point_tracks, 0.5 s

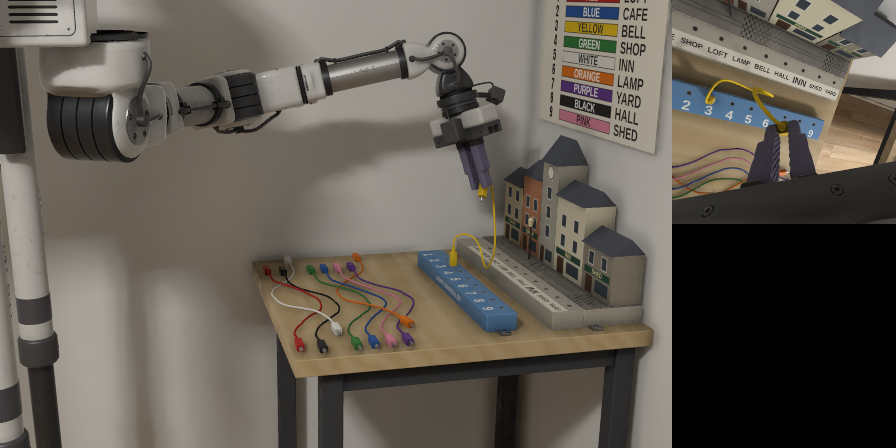R 245 -72 1494, 29 95 9, 66 -13 -74, 11. Base. Camera 517, 0 -97 -25
0: (460.2, 112.0, 1.483)
1: (472.5, 181.8, 1.505)
2: (486.7, 178.8, 1.482)
base: (0.000, 0.000, 0.000)

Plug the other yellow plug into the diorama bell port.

0: (490.6, 132.9, 1.502)
1: (518.3, 190.9, 1.546)
2: (524.5, 191.7, 1.527)
